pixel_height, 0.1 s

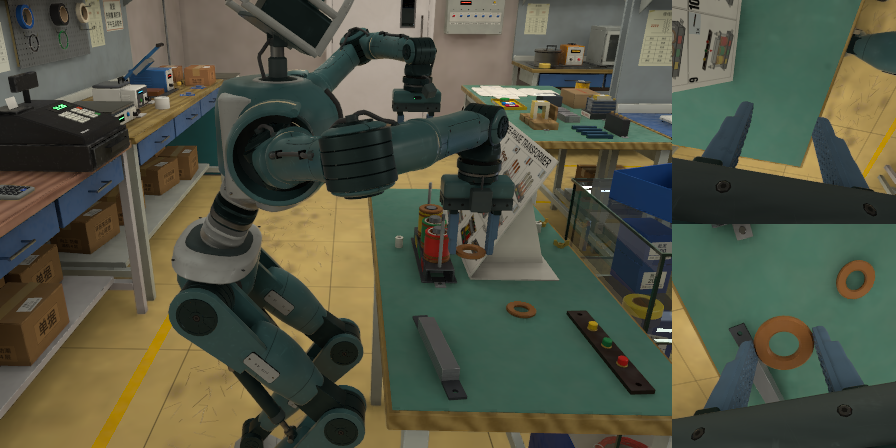R 231 394 879, 0 100 0, 100 0 -3, 51. L 192 327 1361, 0 100 0, -100 0 2, 55. Base. Camera 525, 0 37 93, 100 0 0

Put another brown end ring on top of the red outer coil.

R453225149500500500495 L413139198
